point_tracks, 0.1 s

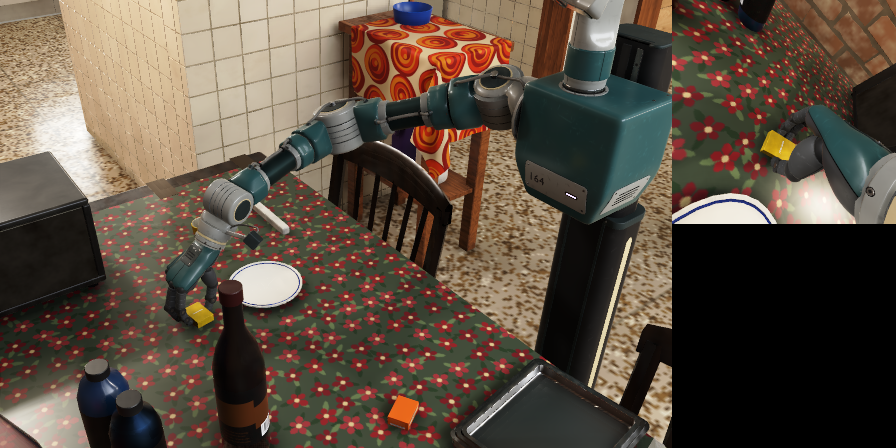R -265 167 1298, 1 84 54, -74 37 -56, 31, tips 15 23 124, 23 69 125, 6 70 125, -10 42 56, -22 42 51. Camera 856, 0 -84 -54
0: (188.0, 259.9, 1.233)
1: (207.2, 305.0, 1.313)
2: (184.1, 316.9, 1.284)
3: (0.015, 0.023, 0.124)
4: (0.023, 0.069, 0.125)
5: (0.006, 0.070, 0.125)
6: (-0.010, 0.042, 0.056)
7: (-0.022, 0.042, 0.051)

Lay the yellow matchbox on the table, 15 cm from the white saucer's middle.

0: (187.6, 260.1, 1.232)
1: (203.7, 306.8, 1.308)
2: (187.2, 315.5, 1.287)
3: (0.015, 0.029, 0.123)
4: (0.023, 0.066, 0.124)
5: (0.006, 0.067, 0.124)
6: (-0.010, 0.043, 0.056)
7: (-0.021, 0.041, 0.052)
